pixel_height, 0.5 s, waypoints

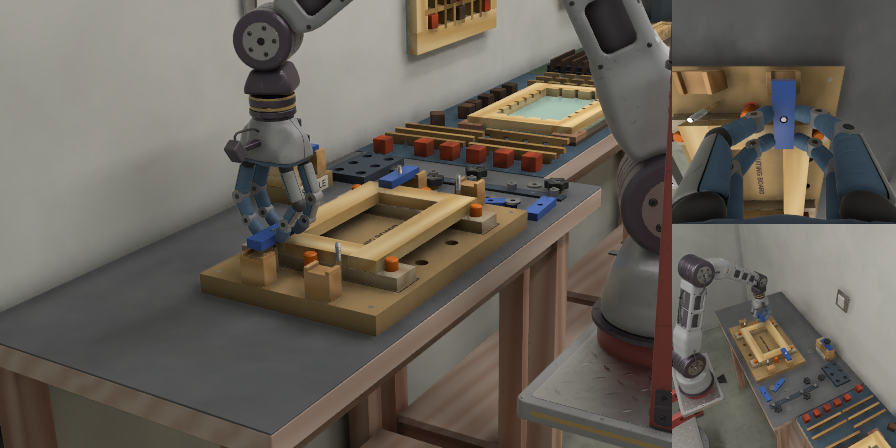R -97 469 1306, -2 100 1, -84 -2 54, 18, tips 19 -17 146, 18 18 146, -18 17 146, -18 -18 146. Base. Camera 531, -2 34 94, 100 5 0

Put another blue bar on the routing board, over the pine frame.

R278231052500500500486t500517493i500476489m500477490r500523490 B500500500
